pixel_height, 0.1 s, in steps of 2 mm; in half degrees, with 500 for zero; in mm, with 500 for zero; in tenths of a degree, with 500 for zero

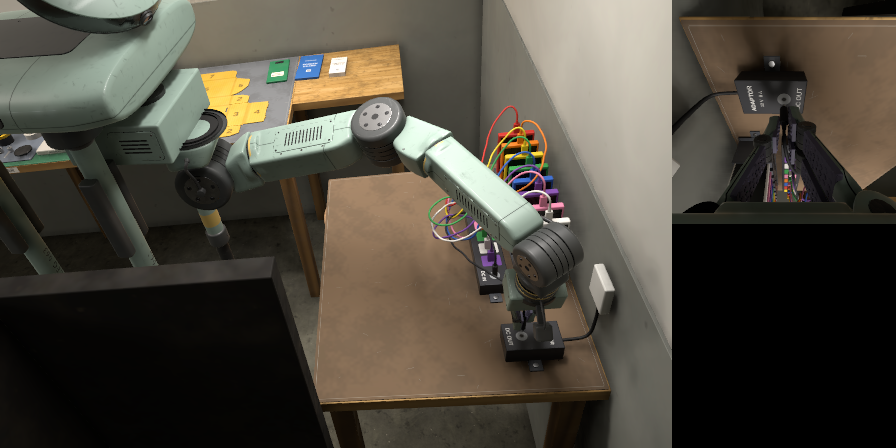R 209 812 630, 2 94 33, -100 0 4, 10. Base. Camera 1665, -10 66 75, 99 15 0

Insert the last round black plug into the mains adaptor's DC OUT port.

R522315424500500500490 B500500500
